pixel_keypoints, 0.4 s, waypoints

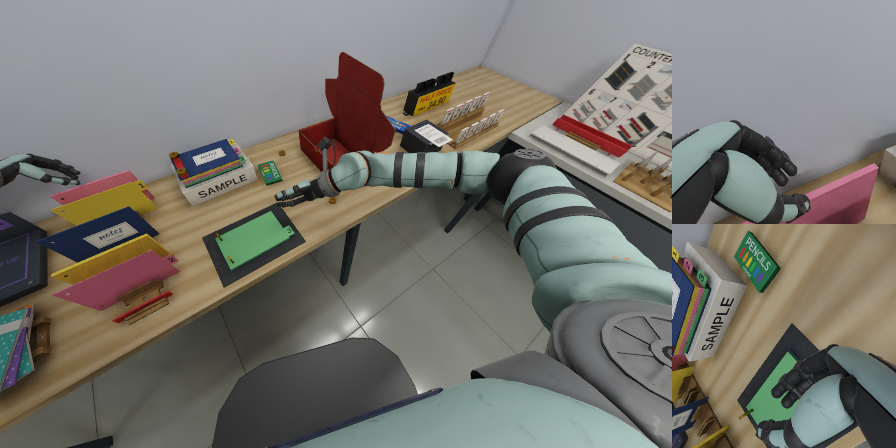R -137 -64 552, -94 27 -20, -15 19 97, 23, tips 12 22 105, 18 57 106, 3 58 105. L -629 -112 535, 47 18 87, 57 68 -45, 19, tips 12 -24 104, 18 -55 105, 4 -55 105. Base. Camera 544, 4 -56 -82

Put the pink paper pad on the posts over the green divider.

R473439507428449445424451454t500500500i500500500m500500500 L150397506240439502239423508t500500500i500500500m500500500 B500500500
